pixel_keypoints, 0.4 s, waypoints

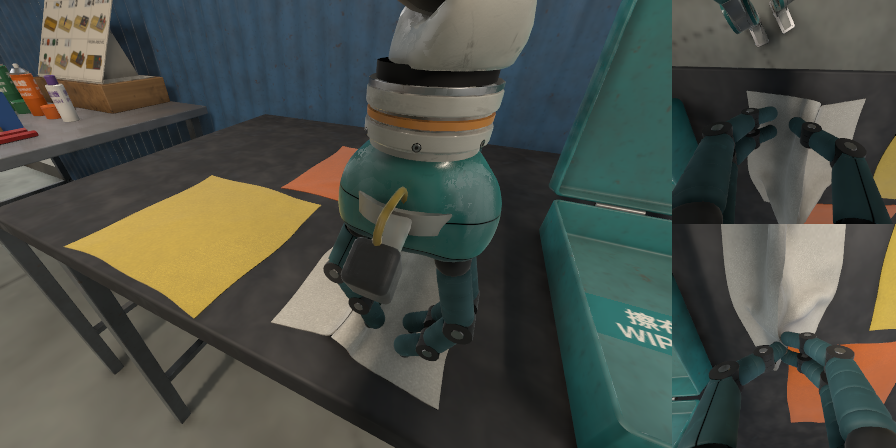R 106 -54 340, 0 82 57, -89 -27 38, 0, tips 0 -6 142, 12 5 144, -12 3 145. L 44 78 228, 0 83 57, -88 -27 39, 12, tips 0 14 143, 12 -15 145, -12 -15 145. Base. Head 0 34. Camera 240, 0 -82 -57

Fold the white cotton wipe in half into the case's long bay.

R608263501t500521488i500484492m500480489 L597456479555647475580662495t500483494i500514496m500513496 B500500500
